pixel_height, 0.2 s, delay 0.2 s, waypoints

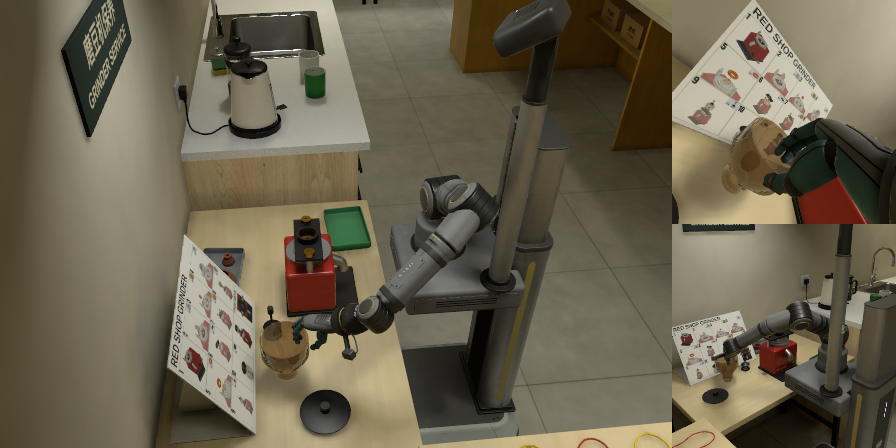R -83 1110 958, -30 95 12, -87 -32 36, 24, tips 13 21 105, 20 58 105, 5 58 106. Base. Camera 1252, -1 62 78, 100 1 0

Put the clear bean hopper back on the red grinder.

R306351112499500500501t500500500i500500500m500500500 B501500500
